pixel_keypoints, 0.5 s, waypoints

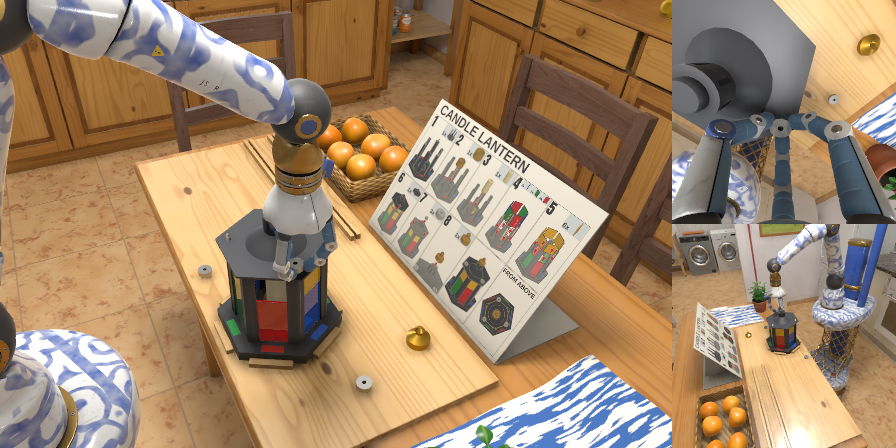R -56 59 837, -6 75 66, 60 55 -58, 18, tips 0 -21 146, 14 6 145, -14 6 145. Base. Camera 763, 3 -79 -61

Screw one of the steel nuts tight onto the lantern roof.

R459461498463551494455567501t500510495i491494494m509493495 B500500500
